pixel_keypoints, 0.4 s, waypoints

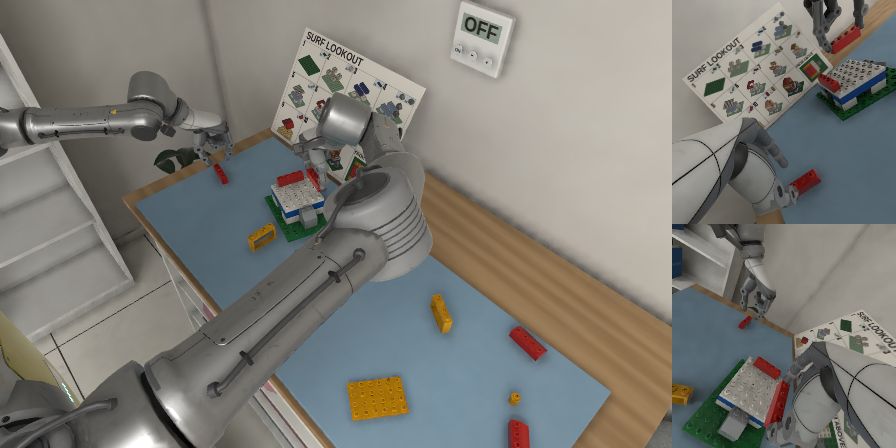R -48 -109 1002, -1 69 72, -41 -66 63, 38, tips 12 13 134, 17 86 135, 7 49 68, -11 47 60. L -298 -165 1136, 0 69 73, -86 37 -36, 16, tips 15 -28 134, 16 -73 136, 7 -47 80, -11 -43 71. Base. Camera 1585, 0 -69 -73

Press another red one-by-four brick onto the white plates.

R472354560477426562471410550t502533494i503468493m500499500r500499500 L372340501376404502386399500t500500500i500500500m500500500r500500500 B500500500
